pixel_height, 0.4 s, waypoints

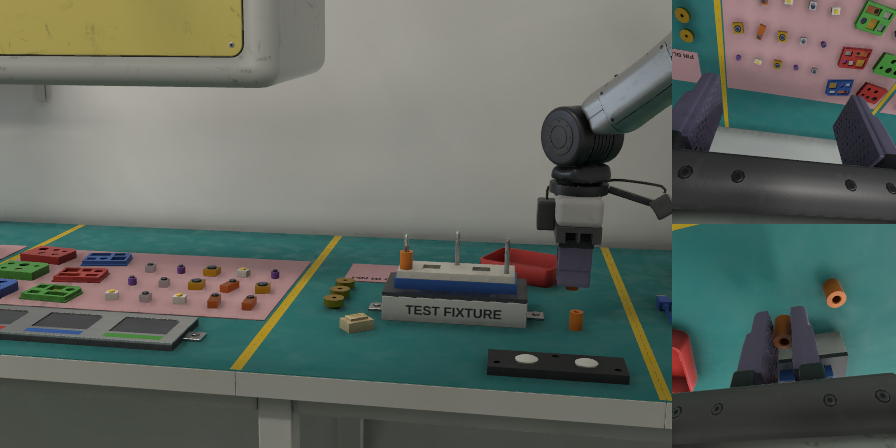R 294 313 1093, -1 100 0, -18 -1 -98, 15. L -195 74 1160, 0 100 0, -98 0 18, 94. Base. Camera 369, 0 22 97, 100 0 0

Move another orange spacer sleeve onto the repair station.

R574301020500501500485 L180075295 B500501500
